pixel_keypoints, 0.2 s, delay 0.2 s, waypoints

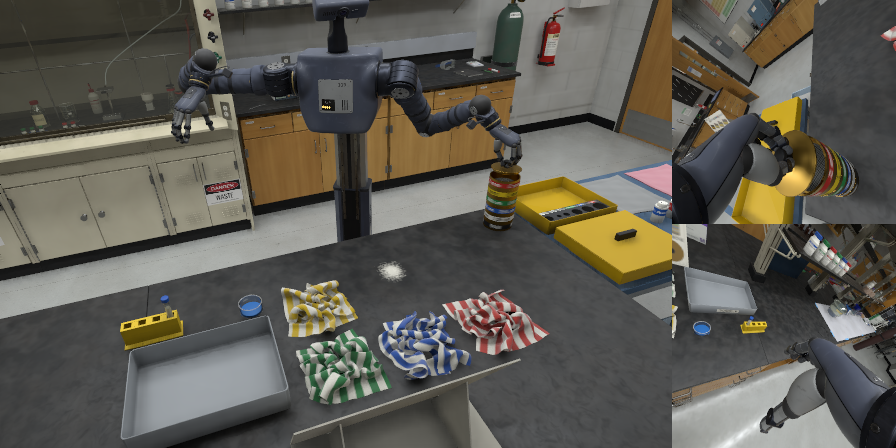R -431 -285 1357, 5 85 52, -48 48 -73, 96, tips 15 -12 123, 21 106 124, 4 106 125, -13 107 122, -28 104 102. L 597 -212 1519, 18 82 54, -74 -25 62, 6, tips 16 -36 123, 21 -55 124, 3 -60 126, -12 -52 121, -27 -54 109. Base. Camera 899, -5 -85 -52

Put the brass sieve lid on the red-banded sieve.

R354306499375355500349373499 L669364502665411499670412504t500479491i499508496m502516492r500500500l500500500 B500500500
